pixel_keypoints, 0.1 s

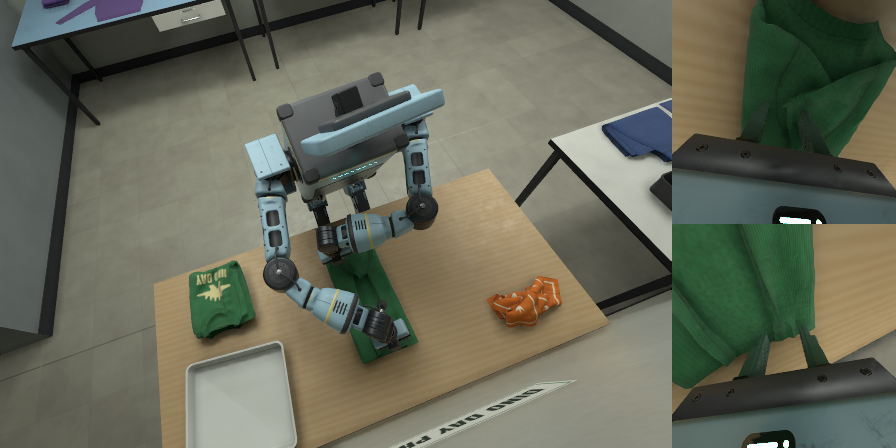R 212 390 1024, 46 50 73, 85 -49 -20, 42. L 15 139 1175, 21 43 88, 92 -39 -3, 42. Base. Camera 1131, -7 -49 -87

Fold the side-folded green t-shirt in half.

R542664495547683496564671496 L493536496505551498490560493 B500500500
